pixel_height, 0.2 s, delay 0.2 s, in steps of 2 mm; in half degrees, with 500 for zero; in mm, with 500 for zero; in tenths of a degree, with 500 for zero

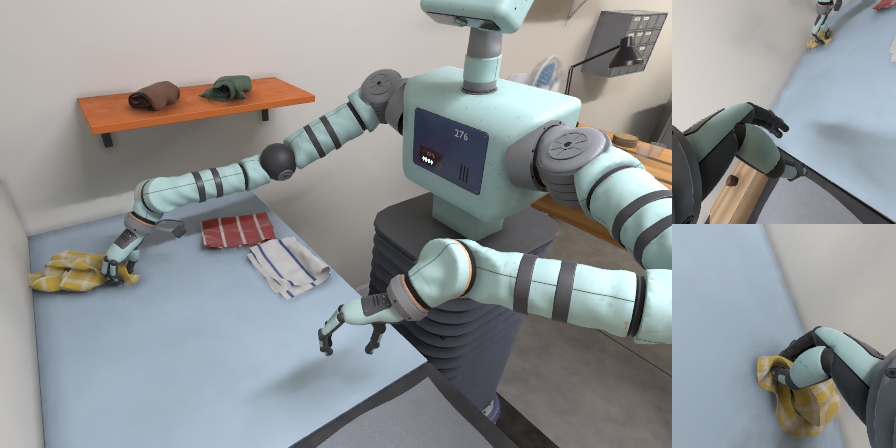R -458 600 702, -22 97 6, -53 -7 -84, 0, tips 13 36 102, 17 48 104, 3 48 104. L 37 481 417, -17 98 -1, 98 17 8, 50, tips 12 -8 104, 18 -71 106, 3 -71 105. Base. Camera 1414, 2 53 85, 100 -3 0

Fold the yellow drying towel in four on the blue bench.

R123273412496503497500t501506498i500494498m500497499 L349345466500500500501t500500500i500500500m500501500 B500500500
